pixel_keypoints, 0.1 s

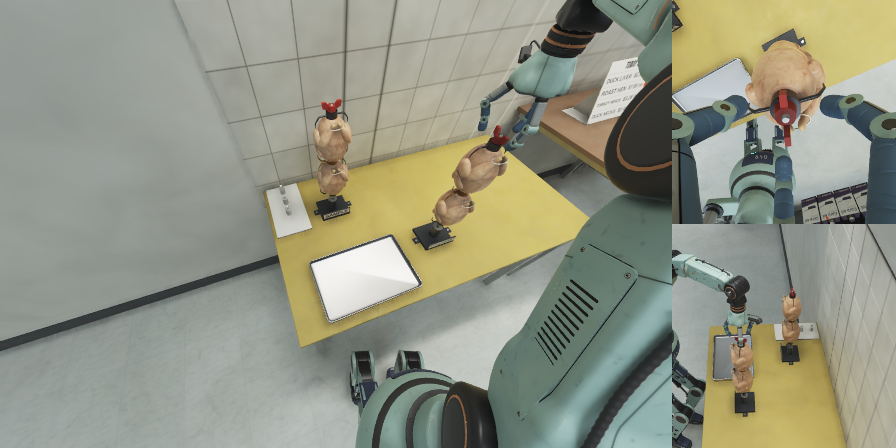R 374 -205 497, 1 56 83, 81 48 -33, 72, tips 0 -43 147, 38 22 146, -39 22 147. Base. Head 0 56. Camera 754, 0 -56 -83

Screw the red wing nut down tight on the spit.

R715250467651338472693357475t500500500i500500500m501500500
